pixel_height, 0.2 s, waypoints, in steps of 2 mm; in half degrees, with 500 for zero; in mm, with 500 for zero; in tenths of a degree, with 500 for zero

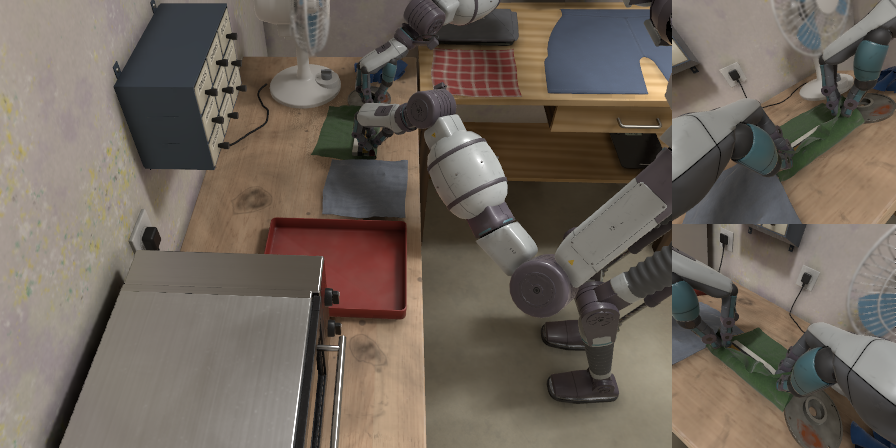R 62 978 1340, -10 97 -22, -98 -14 -15, 0, tips 21 51 154, 31 67 155, 5 62 155. L 49 986 1186, -13 96 26, 91 22 -35, 0, tips 22 -48 154, 32 -62 155, 6 -59 154. Base. Camera 1855, -3 74 67, 100 4 0

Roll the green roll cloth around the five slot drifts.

R369102437502499500500t501514496i499491497m501495497 L368140435499499500500t502474489i496518493m501507496 B500500500
